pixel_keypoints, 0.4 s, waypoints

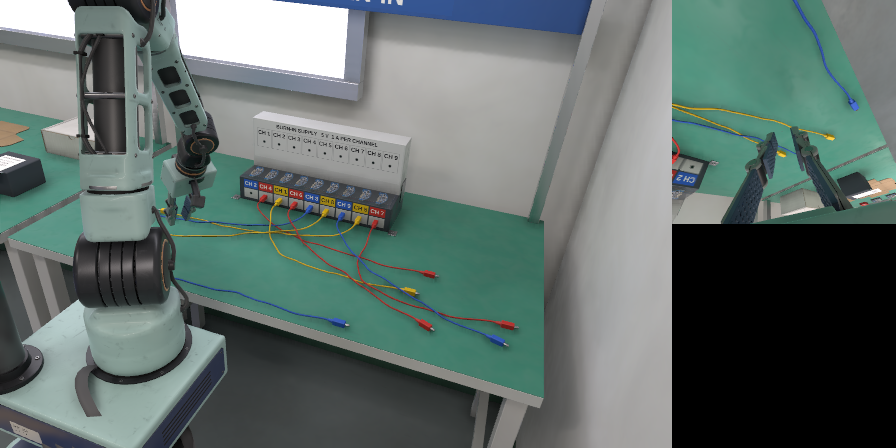R -366 -23 1165, -37 54 76, -75 31 -59, 26. Base. Camera 674, 6 -86 -50

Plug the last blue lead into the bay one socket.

R296458464287506450275518445 B500500500
